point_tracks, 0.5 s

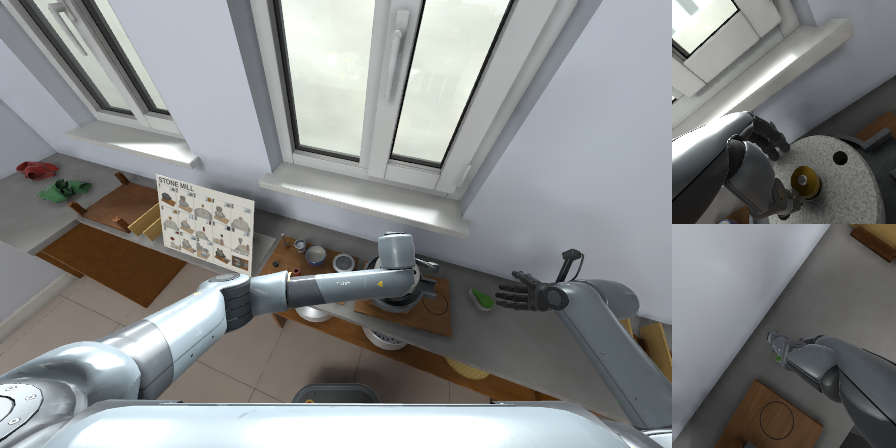R 457 175 639, -64 -1 77, 68 46 57, 9, tips 71 87 86, 30 109 119, 6 116 126, -18 110 120. L 177 108 687, 2 65 76, -27 73 -62, 49, tips 16 -17 123, 27 -82 125, 6 -82 125, -13 -40 66. Base. Head 0 50. Camera 783, 0 -64 -77
0: (553.4, 295.0, 0.547)
1: (493.6, 282.7, 0.631)
2: (496.4, 285.9, 0.648)
3: (0.071, 0.087, 0.086)
4: (0.030, 0.109, 0.119)
5: (0.006, 0.116, 0.126)
6: (-0.018, 0.110, 0.120)
10: (400.7, 234.2, 0.596)
11: (391.5, 267.9, 0.665)
12: (394.1, 249.2, 0.708)
13: (0.016, -0.017, 0.123)
14: (0.027, -0.082, 0.125)
15: (0.006, -0.082, 0.125)
16: (-0.013, -0.040, 0.066)
base: (0.000, 0.000, 0.000)
head: (0.002, 0.873)

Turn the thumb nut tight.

0: (552.5, 294.5, 0.550)
1: (493.1, 282.3, 0.634)
2: (495.8, 285.4, 0.651)
4: (0.029, 0.109, 0.119)
10: (397.4, 232.0, 0.600)
11: (389.0, 266.3, 0.668)
12: (391.6, 246.6, 0.714)
13: (0.029, -0.013, 0.124)
14: (0.027, -0.083, 0.125)
base: (0.000, 0.000, -0.002)
head: (0.005, 0.872)
